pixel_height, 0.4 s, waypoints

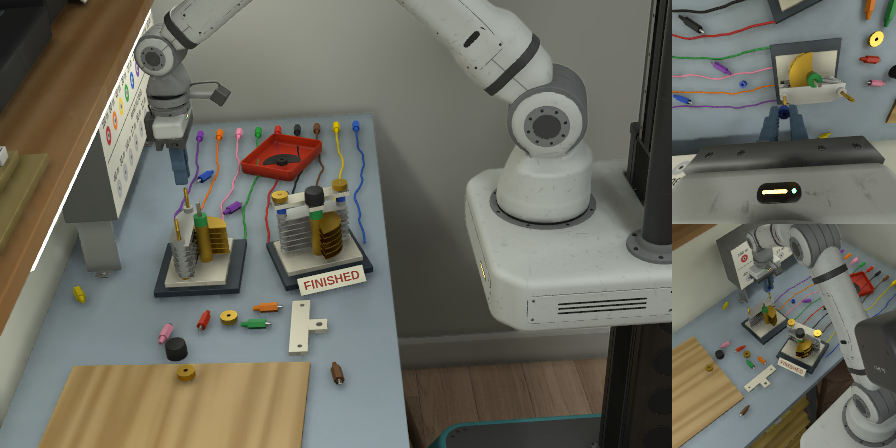R -311 760 1439, 0 100 0, 0 0 -100, 14. Base. Camera 924, -3 52 85, 100 6 0

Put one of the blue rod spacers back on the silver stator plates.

R181175161500500500495
